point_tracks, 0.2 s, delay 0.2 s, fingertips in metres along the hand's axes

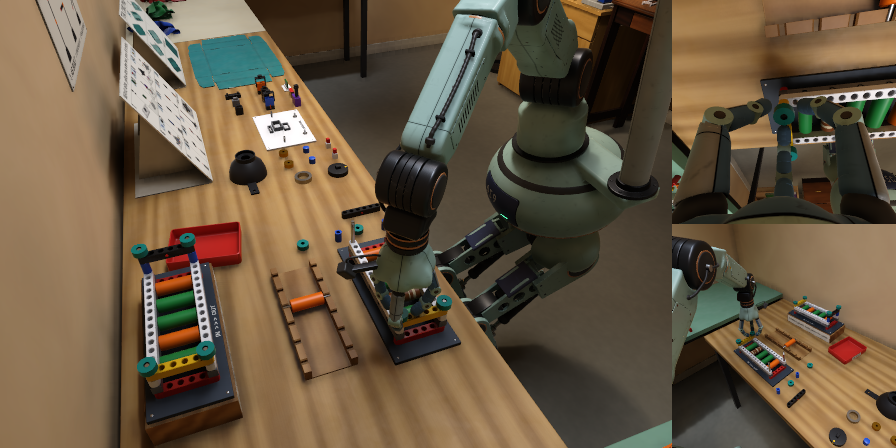R 105 142 772, 3 77 63, 30 -61 73, 34, tips 0 -25 147, 22 13 147, -22 13 146. Base. Camera 683, -3 -77 -64
0: (404.3, 256.4, 0.696)
1: (396.2, 323.0, 0.752)
2: (403.0, 298.2, 0.792)
3 thumb: (0.000, -0.025, 0.147)
4 index: (0.022, 0.013, 0.147)
5 middle: (-0.022, 0.013, 0.146)
base: (0.000, 0.000, 0.000)

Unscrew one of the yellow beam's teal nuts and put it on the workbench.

0: (404.5, 256.5, 0.696)
1: (397.4, 321.0, 0.755)
2: (402.2, 300.4, 0.788)
3 thumb: (0.000, -0.020, 0.147)
4 index: (0.018, 0.010, 0.147)
5 middle: (-0.018, 0.010, 0.146)
